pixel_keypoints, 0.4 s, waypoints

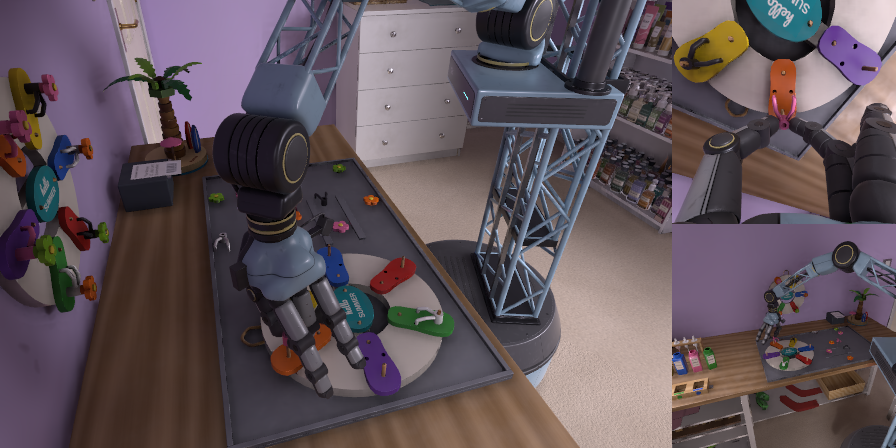R -72 155 632, 3 84 54, 71 36 -61, 11, tips 0 -18 176, 30 111 168, 0 16 178, -30 111 168. Camera 579, 1 -82 -57

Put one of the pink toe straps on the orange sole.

R441572517446662509455672520t500503499i500505496m500495498r500500500
